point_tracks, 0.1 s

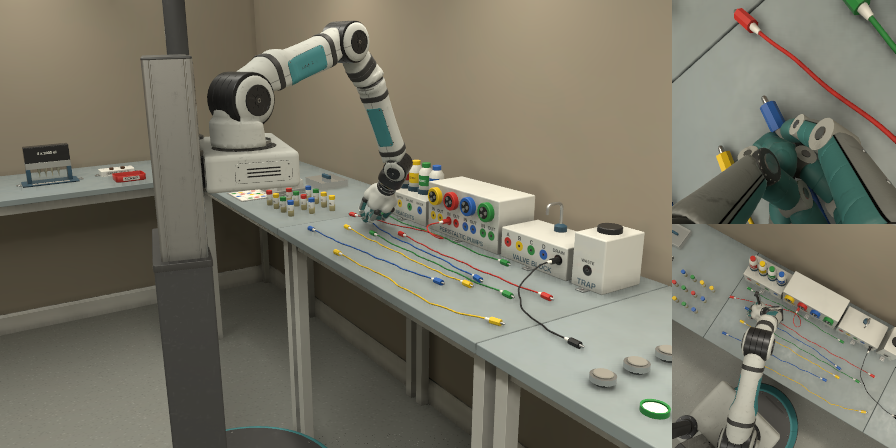R 107 -17 2080, -28 59 75, 38 79 -48, 20, tips 0 30 91, 9 -2 147, -4 -9 128, 7 -12 110, -10 -2 147. Base. Camera 578, -3 -96 -27
0: (381.6, 193.8, 1.990)
1: (366.2, 212.6, 2.090)
2: (371.4, 222.6, 2.071)
3: (0.000, 0.030, 0.091)
4: (0.009, -0.002, 0.147)
5: (-0.004, -0.009, 0.128)
6: (0.007, -0.012, 0.110)
7: (-0.010, -0.002, 0.147)
base: (0.000, 0.000, 0.000)

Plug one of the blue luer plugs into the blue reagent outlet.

0: (381.6, 189.8, 1.986)
1: (365.9, 208.3, 2.087)
2: (371.6, 219.3, 2.066)
3: (0.000, 0.028, 0.099)
4: (0.001, -0.002, 0.143)
5: (-0.009, -0.012, 0.122)
6: (0.010, -0.014, 0.103)
7: (-0.003, -0.002, 0.144)
